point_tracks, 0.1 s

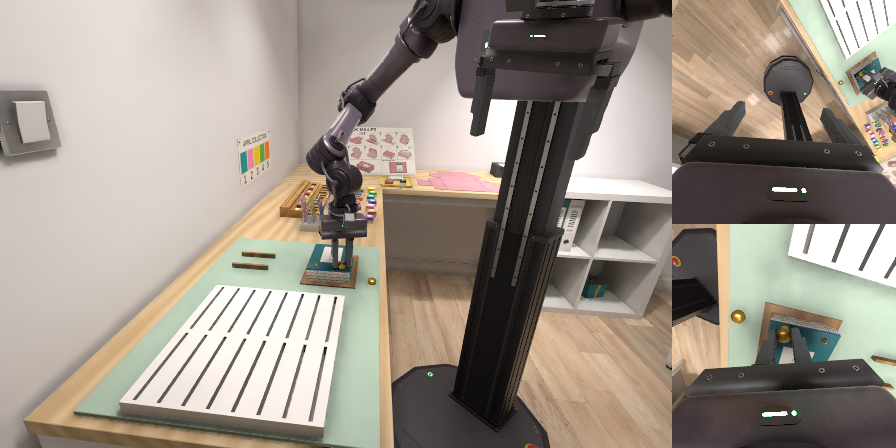R 14 95 858, -3 93 36, -98 5 -21, 21. L 226 -107 411, 3 86 52, -61 -39 69, 110. Base. Camera 465, 3 -93 -36
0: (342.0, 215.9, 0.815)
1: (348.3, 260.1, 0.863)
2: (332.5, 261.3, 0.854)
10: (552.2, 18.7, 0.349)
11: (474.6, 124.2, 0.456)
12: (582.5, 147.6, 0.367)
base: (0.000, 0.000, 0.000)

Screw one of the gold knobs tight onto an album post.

0: (342.5, 216.3, 0.815)
1: (344.9, 261.6, 0.856)
2: (337.1, 260.4, 0.861)
10: (552.2, 18.5, 0.349)
11: (474.5, 124.0, 0.456)
12: (582.4, 147.4, 0.367)
